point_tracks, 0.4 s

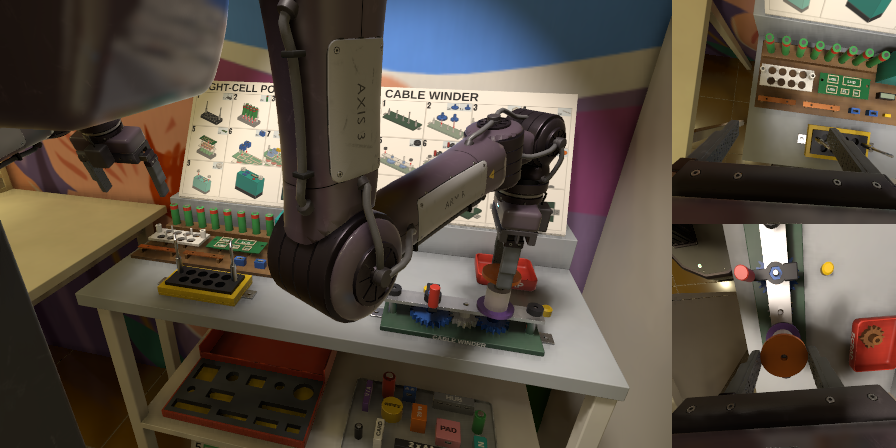R 259 71 640, -1 90 43, 24 -42 88, 57. L -383 -70 775, 6 70 71, 98 8 -17, 110. Base. Camera 457, 1 -90 -43
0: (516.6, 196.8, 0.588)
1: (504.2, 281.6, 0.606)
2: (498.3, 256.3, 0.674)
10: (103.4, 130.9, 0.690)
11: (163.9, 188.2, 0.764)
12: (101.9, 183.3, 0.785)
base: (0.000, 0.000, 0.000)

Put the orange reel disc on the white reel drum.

0: (516.5, 198.5, 0.587)
1: (504.0, 281.7, 0.609)
2: (498.7, 259.4, 0.669)
10: (103.7, 130.9, 0.690)
11: (164.1, 188.1, 0.764)
12: (102.1, 183.4, 0.786)
